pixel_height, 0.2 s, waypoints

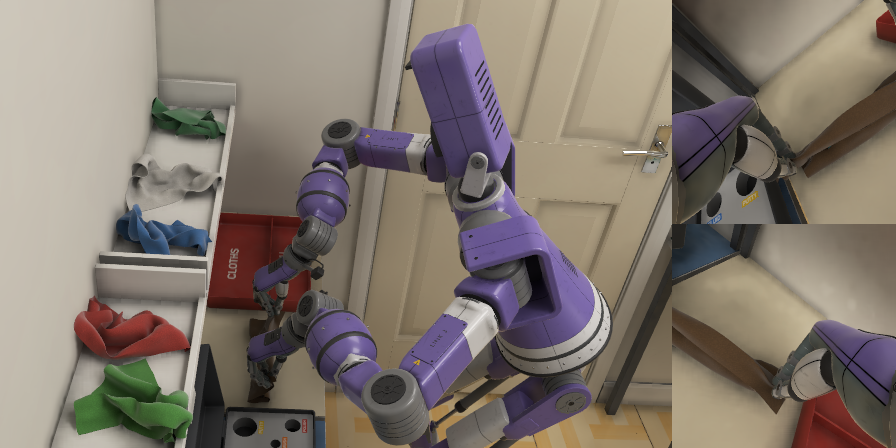R -28 1226 1322, 10 99 1, -99 10 -6, 0, tips 15 40 126, 21 52 126, 4 51 125, -13 47 122. L -24 1221 1125, 7 100 0, 100 -7 -5, 0, tips 15 -38 125, 21 -52 126, 5 -50 126, -12 -47 122. Base. Camera 1305, 6 59 80, 100 -9 0

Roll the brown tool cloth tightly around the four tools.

R272309079500500500500t502523491i499487495m501494497r500501500 L268373084t501479492i499513495m500506497r500500500 B500500500
